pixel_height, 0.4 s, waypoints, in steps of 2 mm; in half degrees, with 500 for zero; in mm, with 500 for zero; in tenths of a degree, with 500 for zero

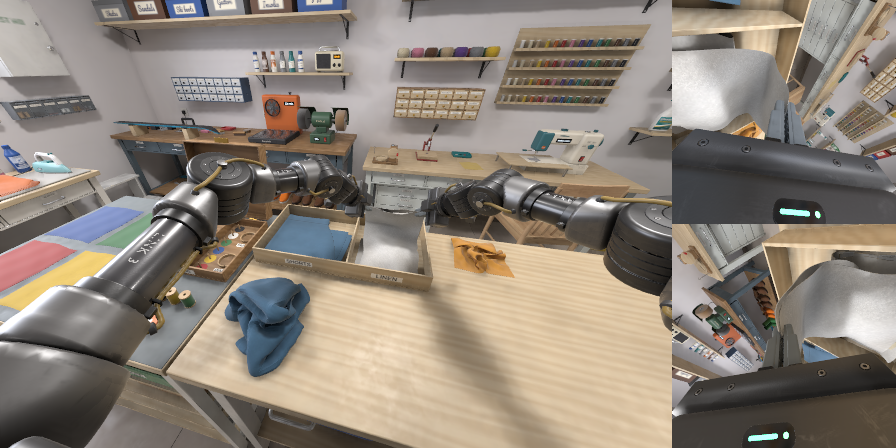R 281 400 642, -21 64 74, -15 72 -67, 3. L 115 400 681, 52 64 57, 16 -73 67, 3. Base. Camera 1449, 0 57 82, 100 0 0

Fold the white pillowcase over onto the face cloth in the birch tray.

R417222511495500501497 L366216511495500501498 B500500500
